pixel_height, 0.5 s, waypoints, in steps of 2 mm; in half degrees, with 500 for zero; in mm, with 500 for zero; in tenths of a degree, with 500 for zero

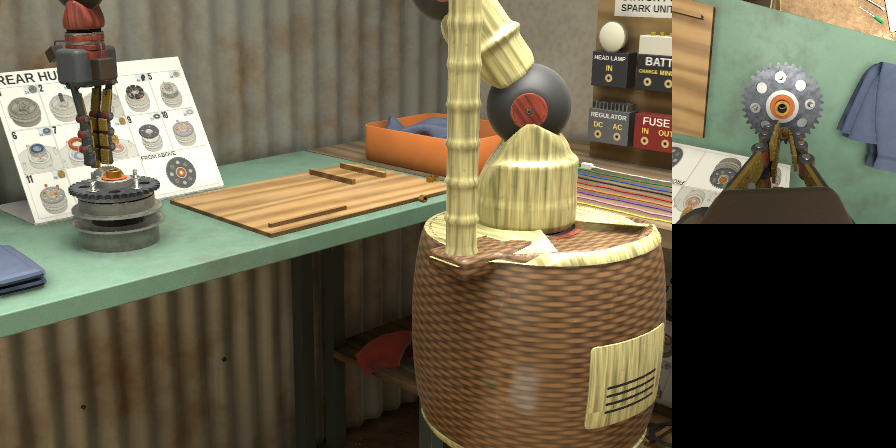R -415 316 1569, 1 100 0, -55 1 -84, 13. Base. Camera 1306, 0 27 96, 100 1 0

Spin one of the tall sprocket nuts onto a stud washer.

R091157490500500500497 B500500500
